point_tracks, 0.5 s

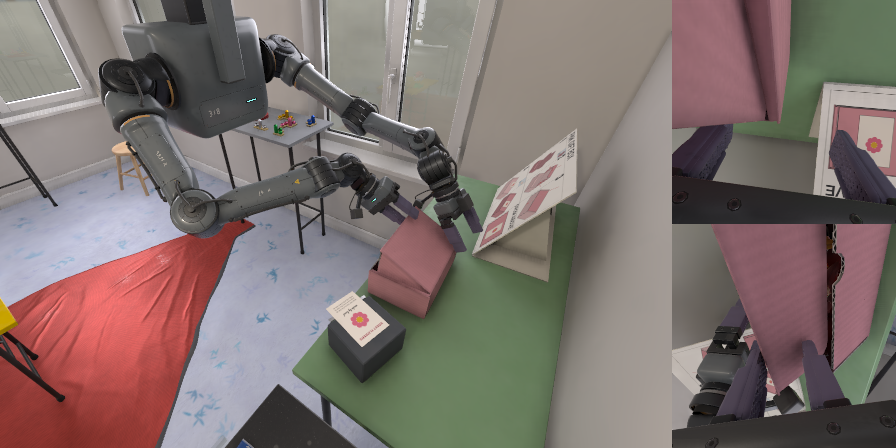R 191 -19 812, 80 56 21, -49 42 76, 36. L 350 36 807, 48 87 13, 67 -46 58, 94. Base. Camera 1420, -2 -79 -62
0: (371.9, 189.7, 0.786)
1: (414.2, 211.3, 0.790)
2: (399.9, 220.5, 0.833)
10: (447.9, 196.6, 0.791)
11: (476.1, 226.5, 0.840)
12: (457.8, 247.4, 0.774)
base: (0.000, 0.000, 0.000)

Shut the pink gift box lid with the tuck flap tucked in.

0: (369.6, 194.2, 0.798)
1: (411.1, 215.5, 0.803)
2: (397.4, 224.2, 0.845)
10: (447.6, 196.8, 0.792)
11: (475.8, 226.6, 0.840)
12: (457.4, 247.5, 0.775)
